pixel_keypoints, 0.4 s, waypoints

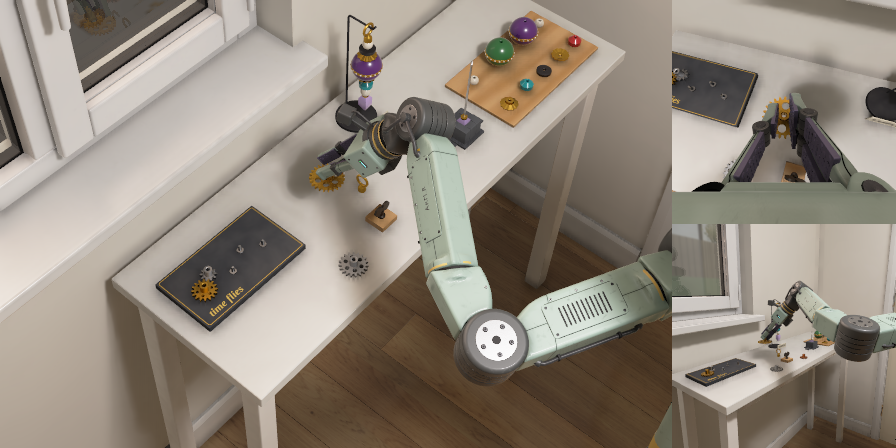R -11 -96 1891, -60 24 76, 43 -70 56, 13. Camera 1541, 1 -62 -79

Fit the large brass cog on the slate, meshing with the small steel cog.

R473461476426500476431486473
